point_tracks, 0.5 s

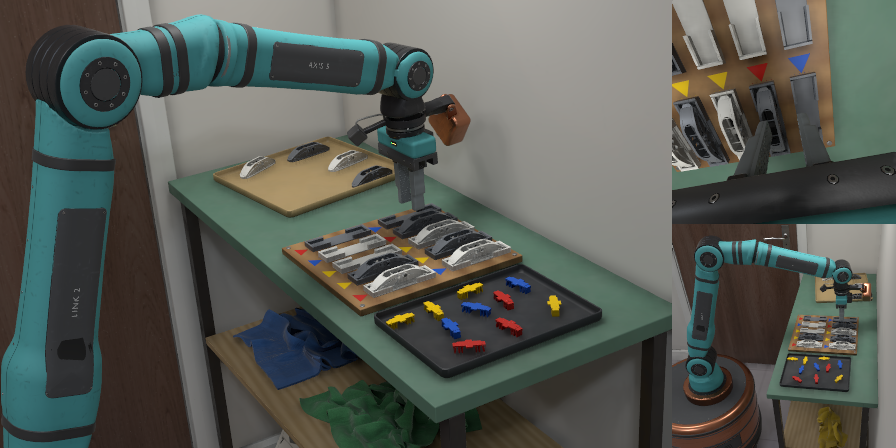R 127 -43 1795, 11 90 41, -49 -31 81, 31. Camera 761, -9 -91 -40
0: (404.6, 131.0, 1.745)
1: (418.6, 202.3, 1.774)
2: (402.0, 193.4, 1.815)

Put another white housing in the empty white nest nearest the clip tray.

0: (367.8, 104.7, 1.853)
1: (387.8, 169.7, 1.889)
2: (370.9, 162.6, 1.928)
